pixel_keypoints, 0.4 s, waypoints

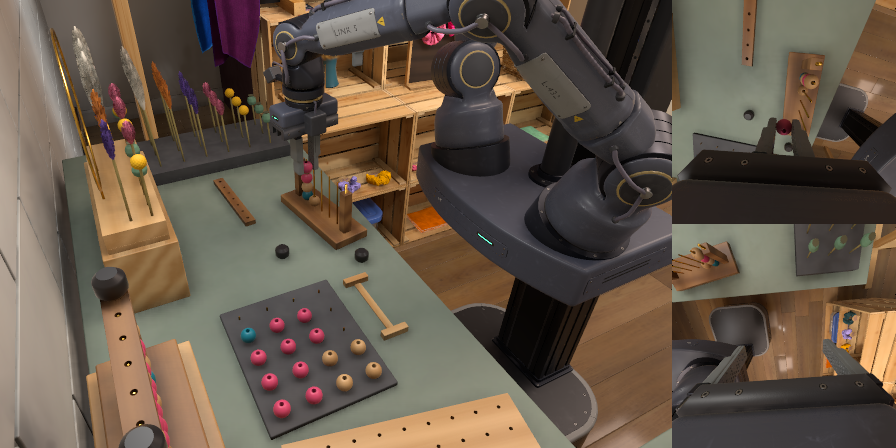R 17 -374 1101, -1 80 60, -44 -54 72, 110. L -54 -108 926, 0 80 60, 81 -35 47, 21. Base. Camera 612, 1 -80 -60

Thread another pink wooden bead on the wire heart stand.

R508154500 L476299542485385538469393542 B500500500
